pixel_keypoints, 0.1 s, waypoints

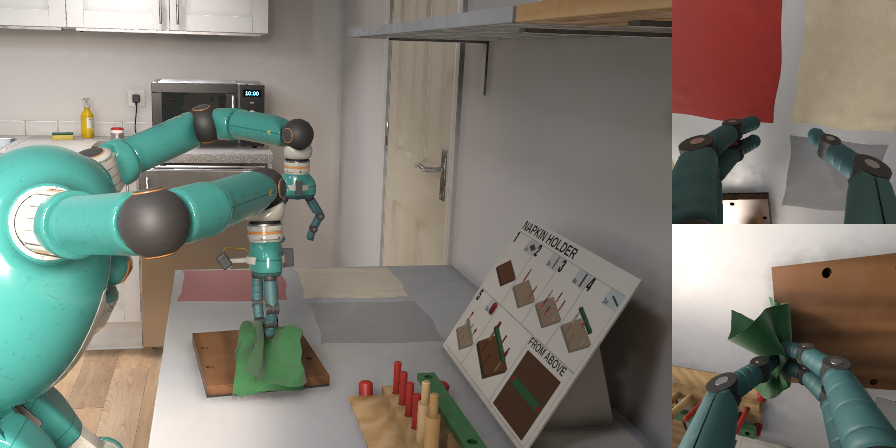R -114 175 1281, 3 100 6, -27 -5 96, 0, tips 0 -12 146, 12 4 146, -12 5 147. L -95 24 1776, -3 97 23, 98 -1 19, 52, tips 0 35 145, 12 -34 146, -12 -34 146. Base. Camera 559, 3 -98 -22

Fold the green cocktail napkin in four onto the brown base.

R427546521430651519428649519t500516493i500489495m500488494 L460439500474514500444514500t500500500i500500500m500500500 B500500500
